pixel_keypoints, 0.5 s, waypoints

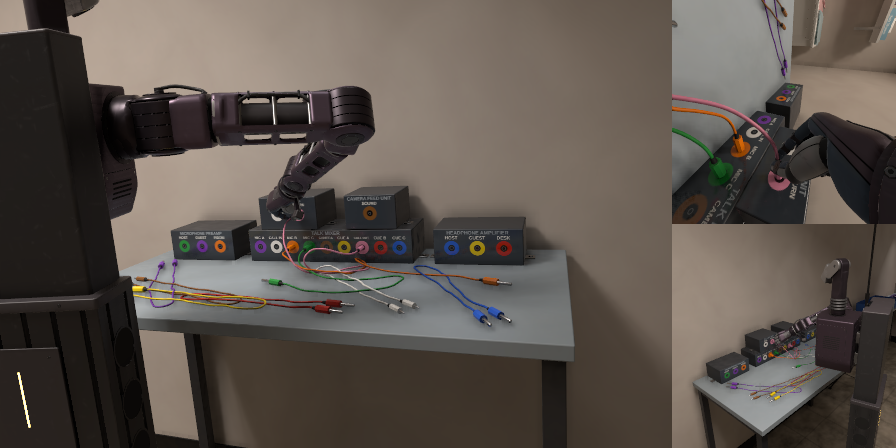R -113 -17 1374, 32 45 83, -93 1 36, 0, tips 13 31 104, 14 46 105, 5 36 62, -8 34 55, -18 33 50. Base. Camera 363, -8 -98 -19

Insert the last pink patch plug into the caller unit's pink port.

R434450505t501513495i502487495m501501497r500500497l501500498
